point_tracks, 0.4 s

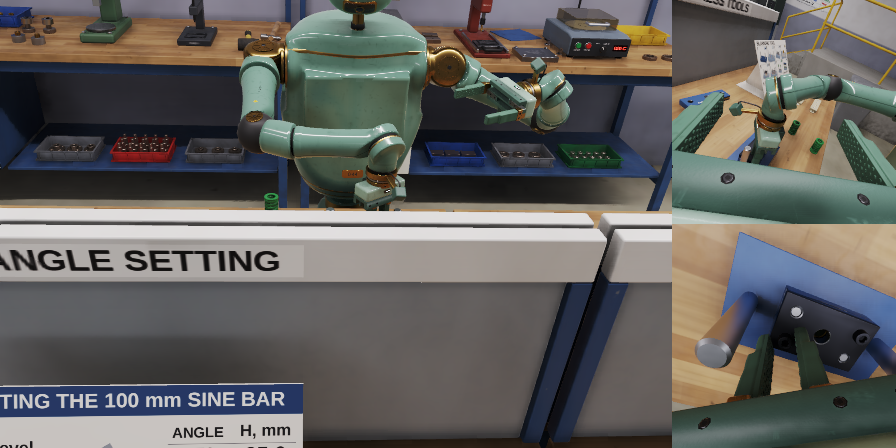R 93 8 1378, -4 85 52, -80 28 -53, 22. L 302 -258 1295, -92 24 -31, -39 -61 69, 110. Base. Camera 806, 4 -85 -53
0: (379.5, 180.4, 1.315)
1: (382.0, 223.7, 1.389)
2: (368.2, 228.9, 1.367)
10: (518.8, 95.5, 1.333)
11: (457.6, 91.4, 1.340)
12: (490.7, 119.3, 1.250)
base: (0.000, 0.000, 0.000)

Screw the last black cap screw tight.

0: (379.0, 180.6, 1.315)
1: (378.4, 225.3, 1.383)
2: (371.8, 227.8, 1.373)
10: (518.7, 95.5, 1.333)
11: (457.6, 91.3, 1.340)
12: (490.7, 119.3, 1.250)
